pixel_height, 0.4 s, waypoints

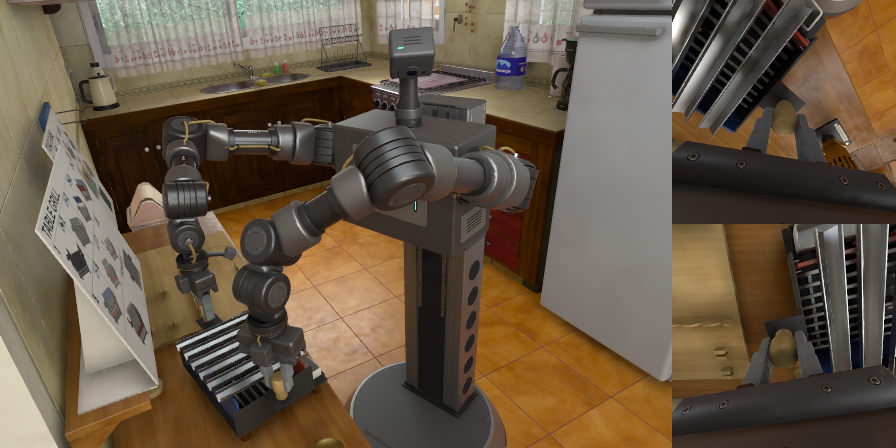R -360 662 898, 1 100 0, 62 0 -79, 29. L -158 649 649, 0 100 0, 93 0 -37, 29. Base. Camera 785, -4 45 89, 100 8 0

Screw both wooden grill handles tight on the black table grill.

R205310123500476500510 L277379137500476500515 B500500499
